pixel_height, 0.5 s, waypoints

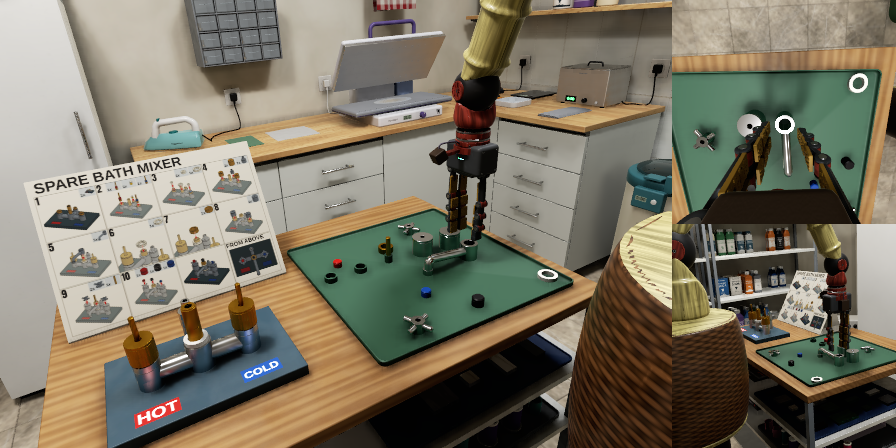R 244 405 811, -1 100 -1, 47 0 -89, 43. Base. Camera 486, -3 42 91, 100 7 0

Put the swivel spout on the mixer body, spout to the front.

R470226075501499499500 B500500500
